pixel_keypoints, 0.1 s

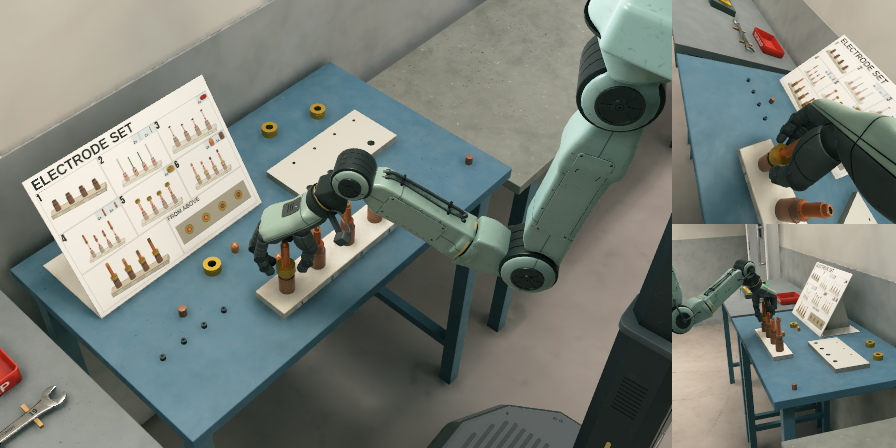R -94 76 1709, 0 67 74, -100 -6 5, 40, tips 19 26 149, 31 85 150, 8 85 150, -13 48 77. Base. Camera 1402, 0 -68 -74

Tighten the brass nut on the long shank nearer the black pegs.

R447495501466555504431563497t500500500i500500500m500500500r500500502 B500500500
